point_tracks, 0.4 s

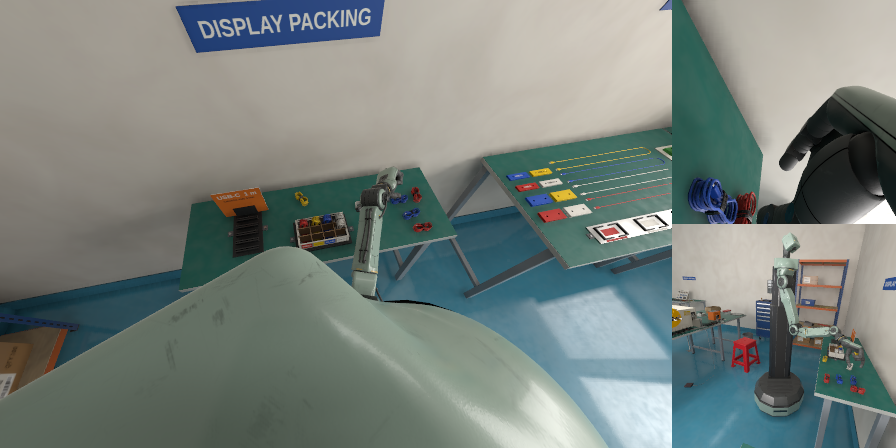R 251 -148 927, 67 19 72, -5 -95 29, 25, tips 19 26 149, 19 87 150, 8 53 90, -14 49 80. Base. Head 56 59. Camera 1597, 0 -52 -85
0: (380.7, 177.6, 0.840)
1: (396.4, 192.2, 0.921)
2: (395.0, 182.3, 0.934)
3: (0.019, 0.026, 0.149)
4: (0.019, 0.087, 0.150)
5: (0.008, 0.053, 0.090)
6: (-0.014, 0.049, 0.080)
base: (0.000, 0.000, 0.000)
head: (0.972, 1.024)

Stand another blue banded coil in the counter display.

0: (379.5, 181.7, 0.865)
1: (397.2, 193.9, 0.939)
2: (394.7, 184.6, 0.954)
5: (0.008, 0.053, 0.089)
6: (-0.014, 0.049, 0.079)
head: (0.971, 1.024)
